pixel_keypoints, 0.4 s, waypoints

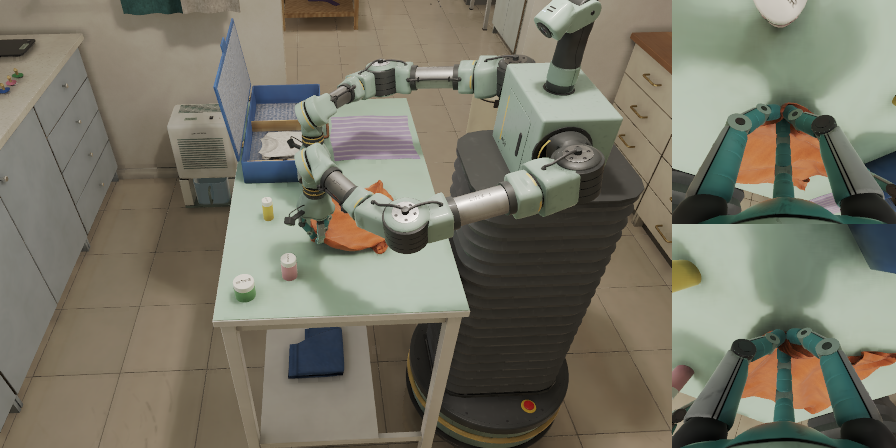R -61 -102 1552, 1 79 62, 95 -19 23, 4, tips 0 -6 148, 9 7 149, -11 7 147. L -50 30 1401, 0 72 70, -98 -15 16, 3, tips 0 6 149, 9 -6 148, -9 -6 148. Base. Camera 1855, -1 -75 -66

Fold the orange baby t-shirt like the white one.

R485377488483433488489432486t500512494i486491492m512493493 L488451481486503484491504485t500488494i486509492m514509492 B500500500
